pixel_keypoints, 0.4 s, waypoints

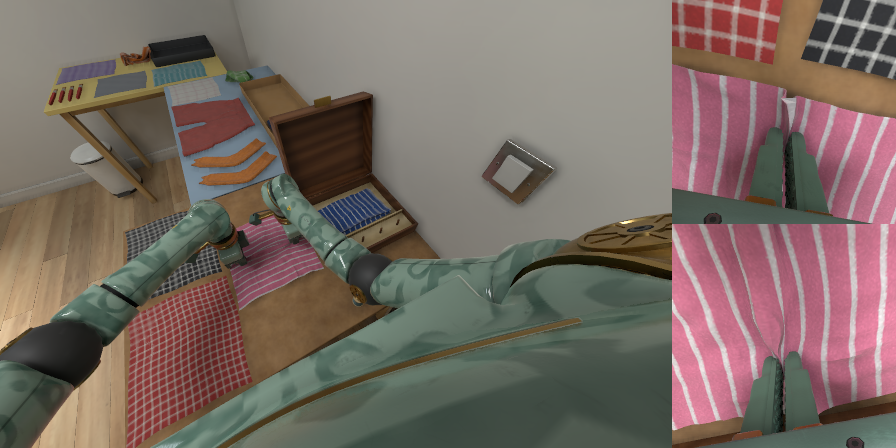R -129 46 706, 0 57 82, -47 -73 50, 5. L -277 106 664, 0 57 82, -45 -74 51, 5. Base. Camera 619, 0 -57 -82

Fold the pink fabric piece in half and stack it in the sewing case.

R452486500460523503458517496 L389521497405549494406555501 B500500500
